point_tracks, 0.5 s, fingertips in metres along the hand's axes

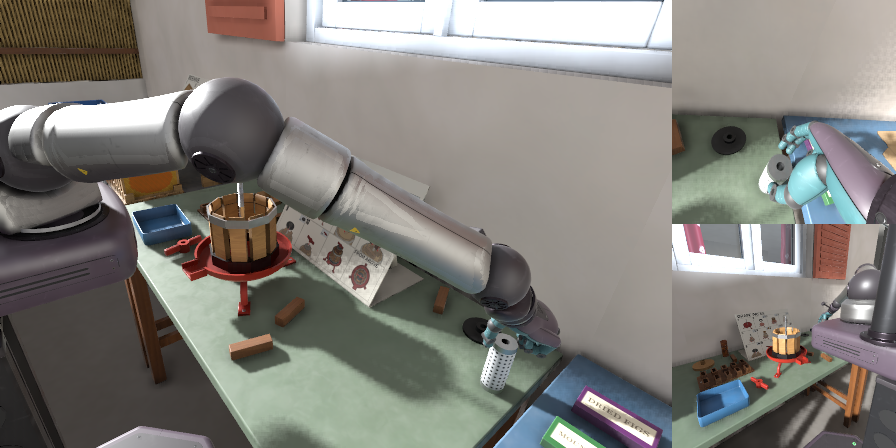R 288 195 655, -9 70 70, 98 -4 17, 51, tips 15 15 124, 24 81 125, 7 81 125, -10 40 65, -21 39 59. Base. Camera 569, 5 -89 -46
0: (539.1, 298.0, 0.571)
1: (486.8, 340.5, 0.649)
2: (525.0, 336.7, 0.661)
3 thumb: (0.015, 0.015, 0.124)
4 index: (0.024, 0.081, 0.125)
5 middle: (0.007, 0.081, 0.125)
6 ring: (-0.010, 0.040, 0.065)
7 little: (-0.021, 0.039, 0.059)
base: (0.000, 0.000, 0.000)

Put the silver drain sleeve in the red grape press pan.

0: (537.9, 301.8, 0.573)
1: (490.1, 343.2, 0.653)
2: (519.9, 340.2, 0.663)
3 thumb: (0.015, 0.021, 0.124)
4 index: (0.024, 0.071, 0.125)
5 middle: (0.007, 0.072, 0.125)
6 ring: (-0.010, 0.040, 0.066)
7 little: (-0.021, 0.039, 0.060)
